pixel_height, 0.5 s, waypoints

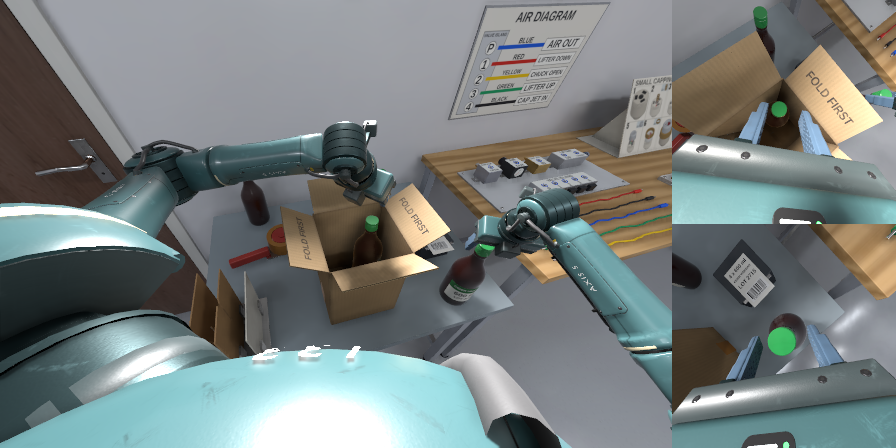R 361 460 363, 10 93 36, 96 1 -28, 64. L 82 345 421, 33 81 48, 82 1 -58, 44. Base. Head 29 46. Camera 692, 0 72 70, 100 0 0

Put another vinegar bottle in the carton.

R485248232500500500455 L372196346500500500500 B500500500
